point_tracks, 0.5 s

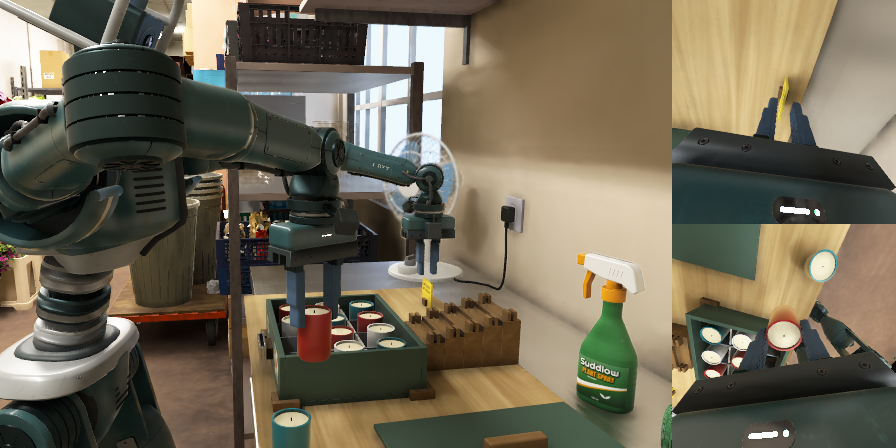R -28 116 743, -1 99 16, -75 10 -65, 45. L 207 102 1300, 0 99 17, 98 -3 18, 19. Base. Camera 407, 1 -99 -16
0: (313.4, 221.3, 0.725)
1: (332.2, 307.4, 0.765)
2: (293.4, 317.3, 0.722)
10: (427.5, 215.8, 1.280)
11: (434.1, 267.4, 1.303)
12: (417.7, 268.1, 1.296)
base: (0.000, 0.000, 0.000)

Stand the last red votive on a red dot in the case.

0: (304.3, 219.1, 0.820)
1: (316.6, 294.8, 0.864)
2: (292.1, 304.5, 0.816)
10: (427.4, 215.9, 1.280)
11: (434.0, 267.6, 1.303)
12: (417.7, 268.3, 1.296)
